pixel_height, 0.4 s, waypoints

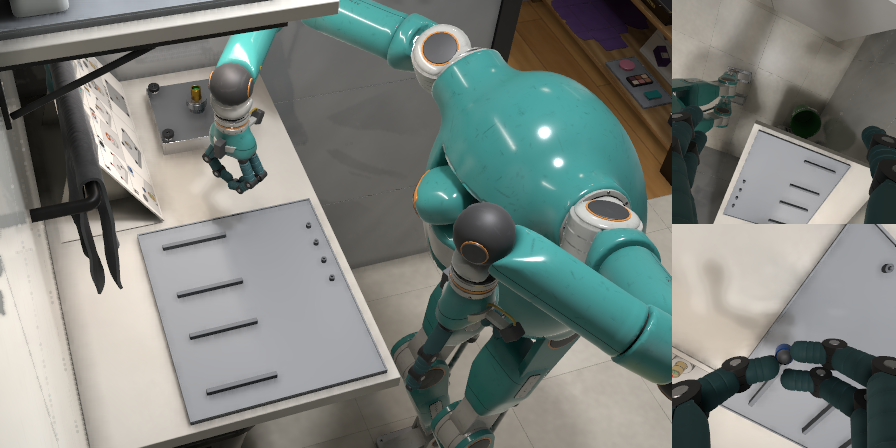R -112 1245 1235, 0 100 0, 85 0 -52, 4, tips 0 -12 130, 12 13 131, -12 4 130. L 222 1030 728, 1 100 0, -76 1 -65, 126, tips 0 75 145, 12 -74 147, -12 -74 147. Base. Camera 1350, 5 74 68, 100 -6 0

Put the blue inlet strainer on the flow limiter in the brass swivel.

R208120120500500500496t500502499i500497498m500500500 L454350319500500500500 B500500500
